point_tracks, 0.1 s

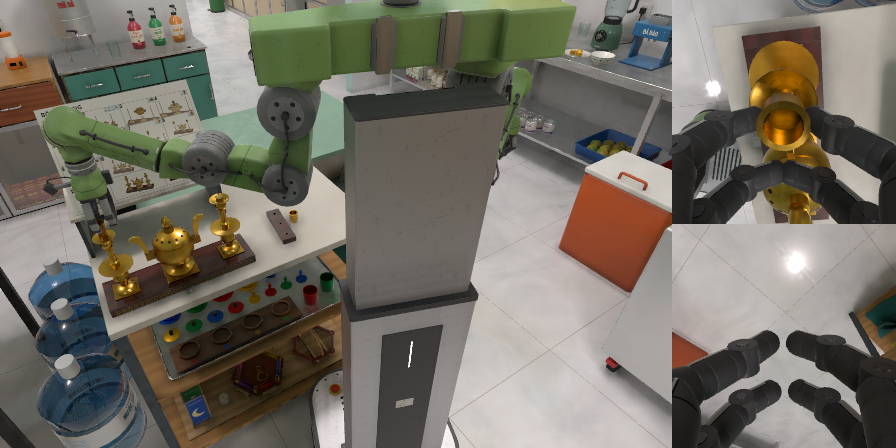R 509 -231 1420, 8 62 78, -97 -12 20, 3, tips 19 -10 146, 18 10 146, -18 10 147, -18 -10 147. L -564 -3 1097, 3 79 61, -39 -55 74, 22, tips 20 18 146, 18 -20 146, -18 -5 141, -18 5 141. Base. Camera 901, -3 -79 -61
0: (503.3, 120.1, 1.327)
1: (499.2, 150.7, 1.418)
2: (491.5, 150.1, 1.422)
3: (0.019, -0.010, 0.146)
4: (0.018, 0.010, 0.146)
5: (-0.018, 0.010, 0.147)
6: (-0.018, -0.010, 0.147)
10: (87.3, 179.9, 1.024)
11: (105.1, 217.1, 1.112)
12: (105.3, 226.3, 1.081)
13: (0.020, 0.018, 0.146)
14: (0.018, -0.020, 0.146)
15: (-0.018, -0.005, 0.141)
16: (-0.018, 0.005, 0.141)
base: (0.000, 0.000, 0.000)

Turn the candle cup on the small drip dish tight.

0: (503.3, 120.1, 1.327)
1: (499.1, 150.7, 1.418)
2: (491.4, 150.0, 1.422)
3: (0.019, -0.010, 0.147)
5: (-0.018, 0.010, 0.146)
10: (86.8, 179.7, 1.023)
11: (104.7, 218.4, 1.106)
12: (104.5, 224.4, 1.086)
13: (0.019, -0.011, 0.131)
14: (0.020, 0.019, 0.123)
15: (-0.018, 0.018, 0.126)
16: (-0.018, -0.020, 0.125)
